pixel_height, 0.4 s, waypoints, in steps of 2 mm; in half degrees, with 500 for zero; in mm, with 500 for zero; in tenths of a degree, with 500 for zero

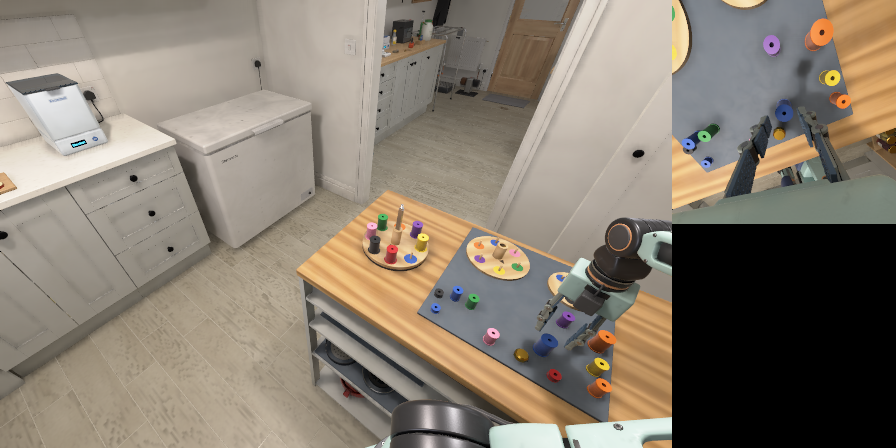R 491 606 340, 1 100 0, 67 -1 -74, 48. Base. Camera 1582, 0 65 76, 100 0 0

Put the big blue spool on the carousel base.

R549338470 B500500500
